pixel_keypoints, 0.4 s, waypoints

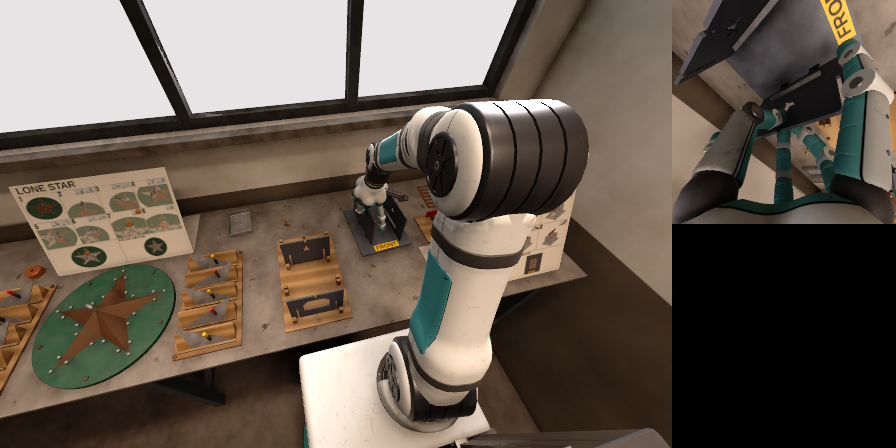R 97 -59 848, -7 42 91, -96 22 -18, 1, tips 0 -7 143, 89 -29 145, 6 7 144, -6 7 143, -89 -29 145. Base. Camera 750, 0 -65 -76

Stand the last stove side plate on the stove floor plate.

R535443500530472499526473501t501515489i500500500m487486487r509488490l500500500 B500500500
